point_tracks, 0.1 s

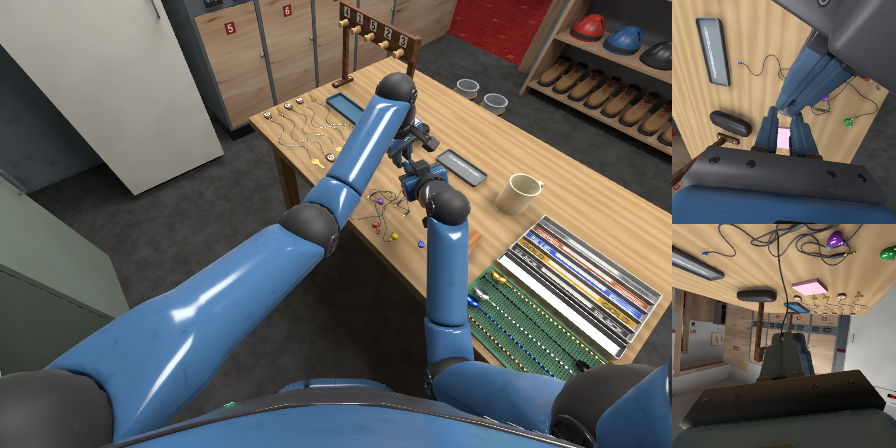R 187 -145 744, -11 -51 85, -93 35 9, 4. L 171 -170 763, 25 36 90, -80 59 -1, 20. Camera 686, 0 -56 -83
0: (426.4, 185.3, 0.642)
1: (413.2, 164.4, 0.743)
2: (404.2, 167.8, 0.745)
10: (398.1, 127.8, 0.655)
11: (394.6, 162.4, 0.763)
12: (406.9, 153.3, 0.763)

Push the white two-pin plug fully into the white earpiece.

0: (425.1, 182.2, 0.645)
1: (411.3, 160.6, 0.744)
2: (403.7, 163.6, 0.746)
10: (398.6, 129.0, 0.655)
11: (398.2, 161.5, 0.762)
12: (404.4, 157.0, 0.763)
